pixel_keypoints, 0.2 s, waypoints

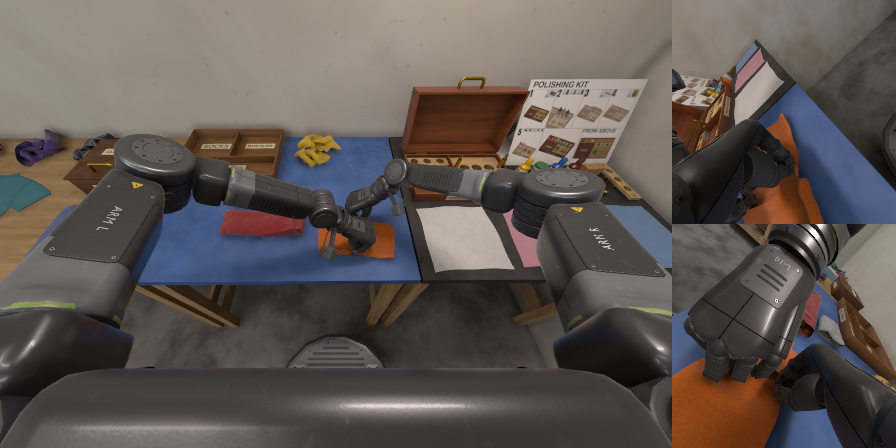R 68 -7 739, 0 58 82, -100 0 0, 0, tips 16 41 125, 21 55 126, 4 50 125, -13 47 121, -27 49 109. L 72 73 683, 0 49 87, -100 0 0, 0, tips 13 -40 125, 21 -52 126, 5 -52 126, -13 -48 122, -28 -49 109. Base. Head 0 54. Camera 624, 0 -58 -82

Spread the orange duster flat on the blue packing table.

R523459502523495501517495501t501516493i499492497m501498498r500503500l499503501 L527506500519534499526534500t504477491i499512495m500507497r500501499l500499500 B500500500 E501497
